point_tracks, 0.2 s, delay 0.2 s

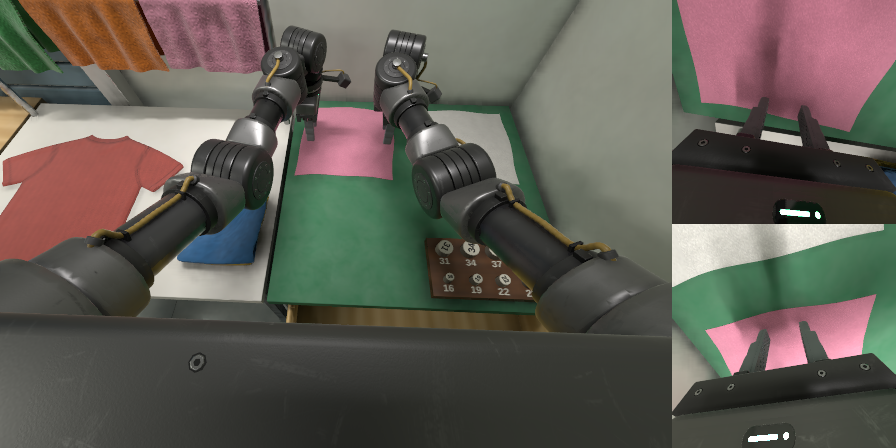R 135 -241 752, 0 47 88, -6 88 -47, 42. L -65 -251 758, 0 47 88, -6 88 -47, 42. Base. Camera 1382, 0 -48 -88
0: (394.6, 91.3, 0.646)
1: (386.0, 123.0, 0.766)
2: (386.6, 140.3, 0.737)
10: (306.7, 88.0, 0.652)
11: (309.4, 136.8, 0.744)
12: (311.8, 119.9, 0.773)
base: (0.000, 0.000, 0.000)

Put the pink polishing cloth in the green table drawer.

0: (394.3, 92.9, 0.648)
1: (385.8, 124.2, 0.769)
2: (386.3, 141.5, 0.739)
10: (306.8, 89.2, 0.654)
11: (309.5, 137.8, 0.746)
12: (311.8, 120.9, 0.775)
